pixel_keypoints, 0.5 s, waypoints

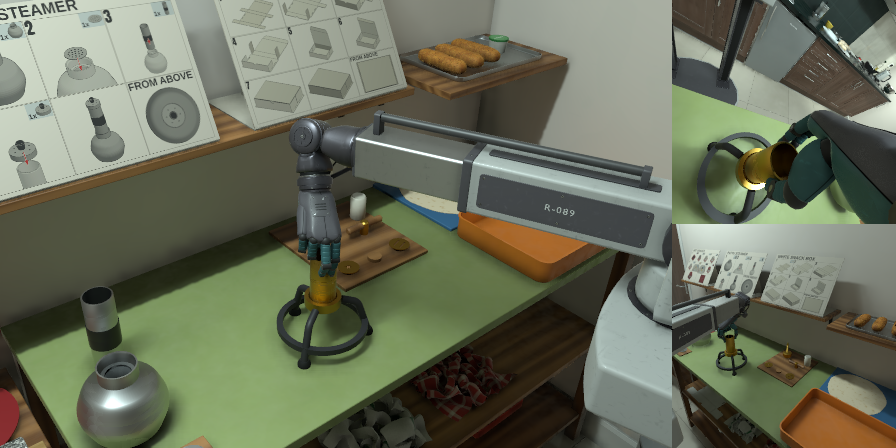R -23 68 1276, -10 79 61, 22 62 -76, 44, tips 15 17 122, 24 76 123, 6 75 123, -9 30 74, -17 31 65. Base. Camera 1709, 3 -85 -52

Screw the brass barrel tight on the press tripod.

R483478500496544491475561512t502528492i499485497m500485495r500498493l501500493 B500500500
